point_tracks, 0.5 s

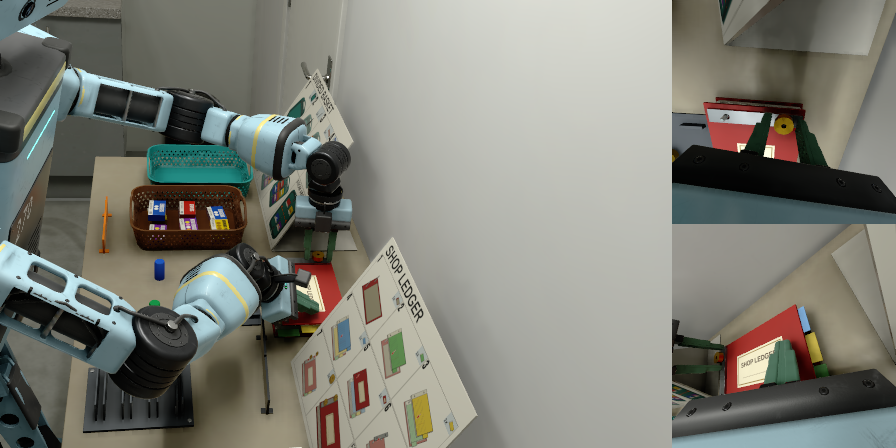R -46 155 1545, 58 38 72, 9 85 -52, 0. L -36 61 1705, -11 86 50, 99 8 8, 35. Base. Camera 965, 11 -86 -50
0: (269.2, 285.5, 1.459)
1: (309.9, 301.5, 1.550)
2: (310.7, 311.2, 1.540)
10: (323.2, 201.6, 1.645)
11: (330.6, 253.6, 1.707)
12: (304.2, 251.6, 1.703)
base: (0.000, 0.000, 0.000)

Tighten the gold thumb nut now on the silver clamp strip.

0: (269.2, 285.7, 1.459)
1: (309.9, 301.7, 1.551)
2: (310.6, 311.4, 1.540)
10: (323.1, 201.4, 1.645)
11: (321.6, 251.3, 1.710)
12: (313.3, 253.4, 1.699)
